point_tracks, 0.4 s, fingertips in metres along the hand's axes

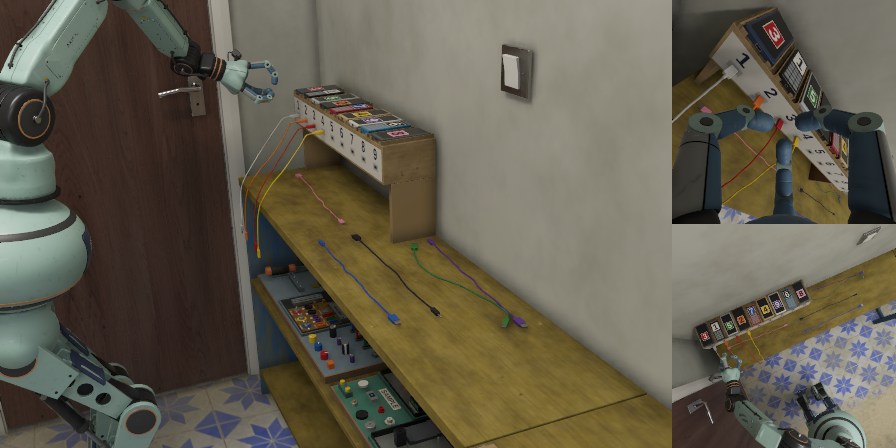R -169 -365 2078, 89 27 38, 42 -10 -90, 26, tips 0 -21 133, 19 11 133, -18 10 133. Base. Camera 1460, -5 -93 -37
0: (231.8, 74.1, 2.033)
1: (270.2, 91.4, 2.099)
2: (275.9, 87.0, 2.057)
3 thumb: (0.000, -0.021, 0.133)
4 index: (0.019, 0.011, 0.133)
5 middle: (-0.018, 0.010, 0.133)
base: (0.000, 0.000, 0.000)

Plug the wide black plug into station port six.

0: (231.7, 74.2, 2.033)
1: (270.0, 91.5, 2.099)
2: (275.8, 87.1, 2.058)
4 index: (0.018, 0.011, 0.133)
base: (0.018, -0.064, 0.002)
